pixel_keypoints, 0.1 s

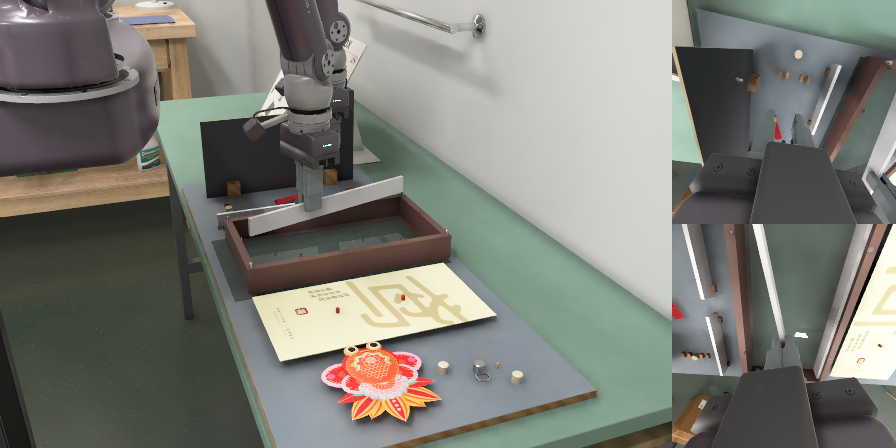R -41 -36 1043, 0 90 43, 58 36 -73, 5. L -14 -141 1243, 0 90 44, 33 41 -85, 26. Base. Camera 524, 0 -90 -44

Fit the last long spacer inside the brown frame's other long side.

R472376509470479507477486510 L491295500 B500500500
